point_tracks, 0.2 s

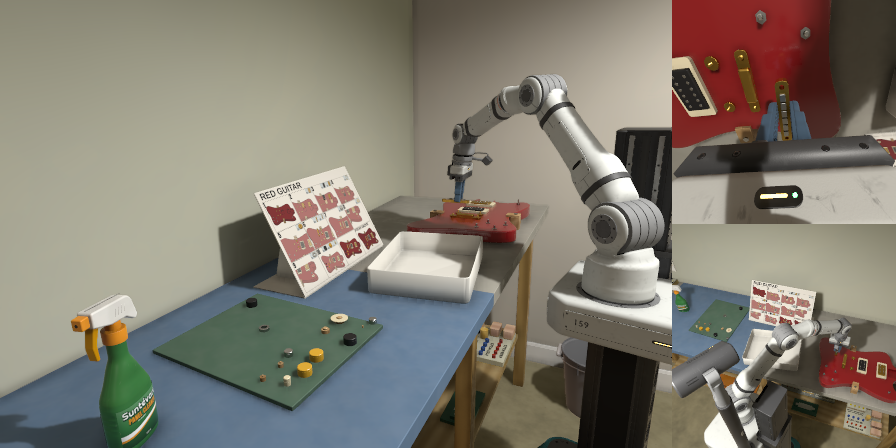R 435 -92 1624, -2 95 30, -53 25 -81, 15. Base. Camera 501, -5 -96 -26
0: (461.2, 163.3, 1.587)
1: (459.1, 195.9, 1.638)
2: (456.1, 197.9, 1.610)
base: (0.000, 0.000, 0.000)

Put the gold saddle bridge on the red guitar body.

0: (469.2, 164.4, 1.635)
1: (466.8, 196.1, 1.684)
2: (464.5, 197.8, 1.660)
